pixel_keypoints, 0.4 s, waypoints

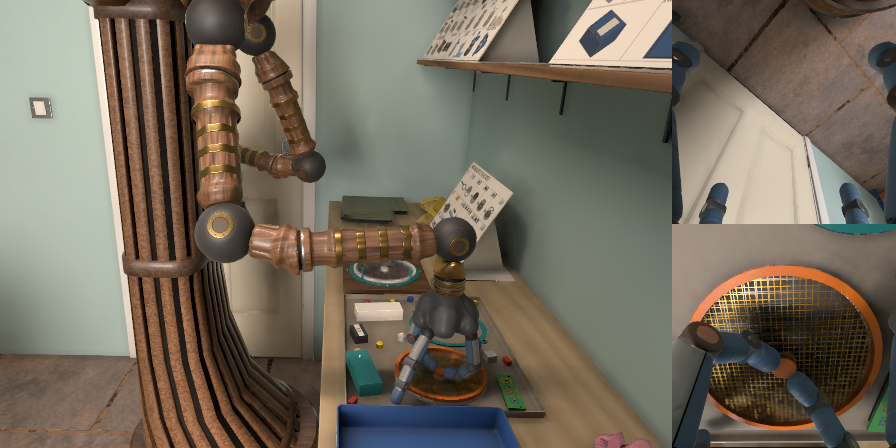R 208 296 1024, -2 95 31, 70 24 -67, 17, tips 0 -18 162, 135 0 167, 0 18 163, -138 0 163. L -454 -23 1989, -2 95 31, -1 31 -95, 195, tips 0 110 179, 110 0 179, 0 -110 179, -110 0 179. Base. Camera 611, 2 -95 -31

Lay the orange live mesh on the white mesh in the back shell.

R609636498599713493607719503t500504499i498500501m500495497r511500508 L381445500 B500500500
